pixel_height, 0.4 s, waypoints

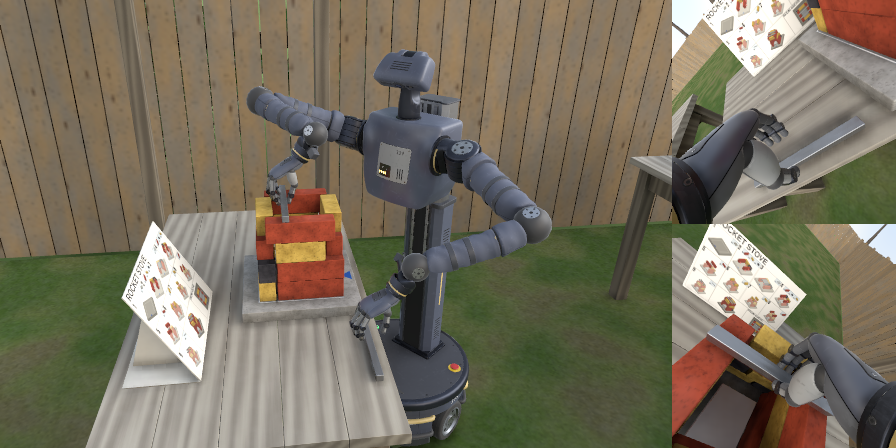R -158 638 1522, 1 100 0, -99 1 -16, 14, tips 16 31 124, 21 60 125, 4 60 125, -13 60 121, -28 55 109. L 98 883 1205, -1 100 0, 99 1 13, 50, tips 15 -15 124, 21 -81 126, 4 -79 125, -12 -79 122, -28 -80 109. Base. Camera 951, 0 43 90, 100 0 0

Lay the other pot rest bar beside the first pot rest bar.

R282199314500500500486t502525490i499484494m500491496r500499500l500500500 L370331062500500500487t500495500i500509500m500508500r500508500l500507500 B500500500
